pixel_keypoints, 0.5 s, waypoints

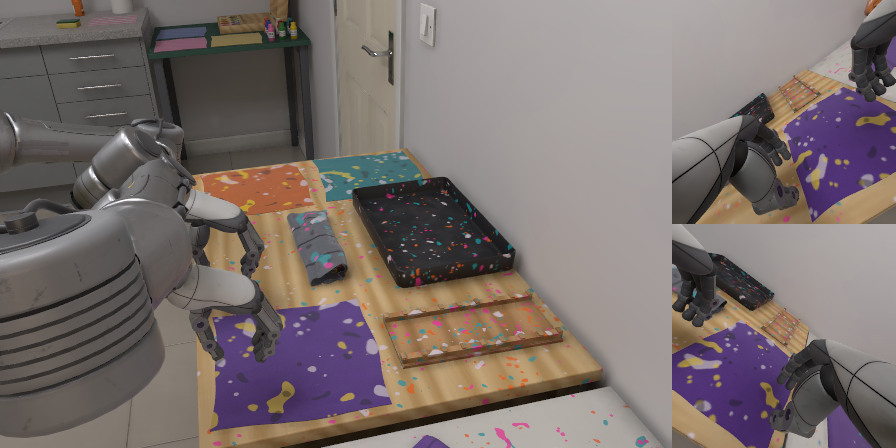R -132 163 784, 5 85 52, 97 -16 17, 37, tips 14 24 134, 25 77 135, 6 78 135, -11 78 131. L -173 77 940, 6 87 48, -97 16 -16, 38, tips 14 -24 134, 25 -78 135, 6 -78 135, -12 -79 132. Base. Camera 1427, -4 -87 -49

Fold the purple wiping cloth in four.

R388569503378684502424671503t500500500i500500500r500500500 L382469505376571504409563503t500501500i500501500m500500500r500500500 B500483500
